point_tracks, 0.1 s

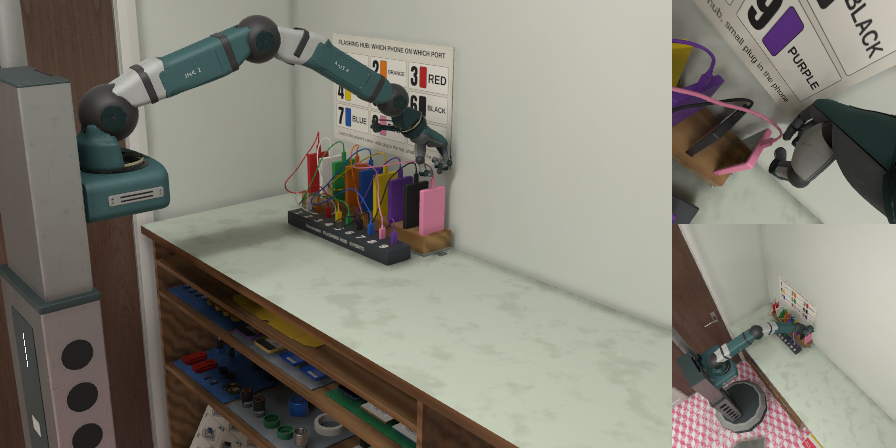R 243 -115 2026, 16 96 22, 80 -25 55, 7, tips 18 32 107, 18 64 108, 6 44 76. Base. Camera 732, -1 -95 -32
0: (428.3, 127.1, 2.000)
1: (430.8, 177.1, 2.019)
2: (438.9, 174.6, 2.034)
3: (0.018, 0.032, 0.107)
4: (0.018, 0.064, 0.108)
5: (0.006, 0.044, 0.076)
base: (0.000, 0.000, 0.000)

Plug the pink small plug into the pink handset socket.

0: (424.9, 113.9, 1.975)
1: (427.1, 164.6, 1.993)
2: (435.5, 162.3, 2.007)
3: (0.018, 0.032, 0.106)
4: (0.017, 0.064, 0.108)
5: (0.006, 0.044, 0.075)
